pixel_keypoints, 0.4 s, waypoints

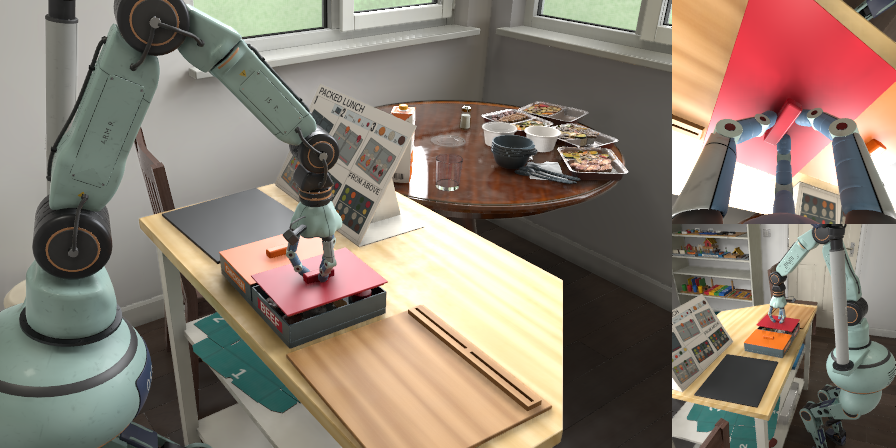R -35 90 1283, 2 89 45, -52 -38 76, 25, tips 0 -17 148, 19 11 147, -19 11 147. Base. Camera 752, 0 -89 -45

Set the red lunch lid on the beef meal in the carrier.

R479495506485582510477572501t500520490i492486494m507485494 B500500500
